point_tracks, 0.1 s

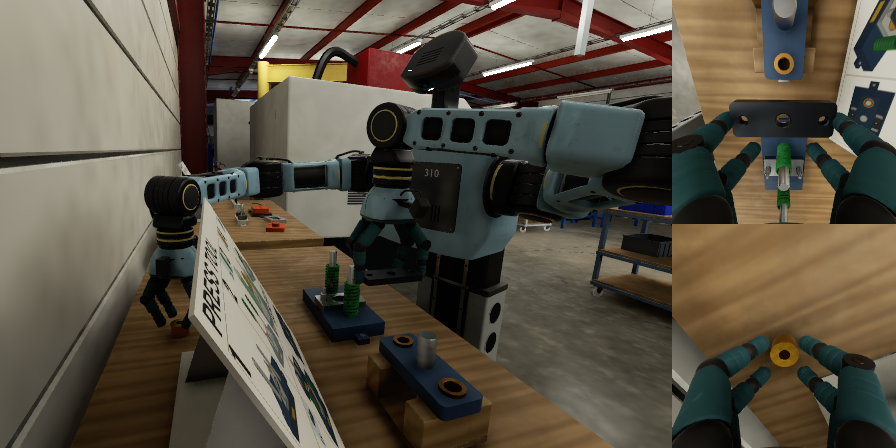R -288 168 636, -5 98 20, 100 6 -6, 28, tips 18 -22 132, 19 22 131, -19 22 131, -19 -22 131. L 78 73 560, -5 98 20, -93 3 -36, 92, tips 19 53 131, 19 -55 131, -19 -33 132, -19 33 132. Base. Camera 1220, 5 -98 -19
0: (175.2, 251.4, 0.613)
1: (165.2, 313.5, 0.637)
2: (190.8, 315.5, 0.635)
3: (0.018, -0.022, 0.132)
4: (0.019, 0.022, 0.131)
5: (-0.019, 0.022, 0.131)
6: (-0.019, -0.022, 0.131)
10: (389.6, 194.0, 0.537)
11: (351.7, 270.6, 0.540)
12: (413.2, 265.6, 0.581)
13: (0.019, 0.053, 0.131)
14: (0.019, -0.055, 0.131)
15: (-0.019, -0.033, 0.132)
16: (-0.019, 0.033, 0.132)
base: (0.000, 0.000, 0.000)

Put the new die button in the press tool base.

0: (175.7, 256.7, 0.615)
1: (165.6, 318.4, 0.639)
2: (191.4, 320.4, 0.637)
4: (0.019, 0.023, 0.131)
5: (-0.019, 0.023, 0.131)
6: (-0.019, -0.023, 0.131)
10: (389.5, 193.6, 0.537)
11: (356.0, 269.9, 0.543)
12: (409.6, 265.5, 0.578)
13: (0.019, 0.042, 0.132)
14: (0.019, -0.036, 0.132)
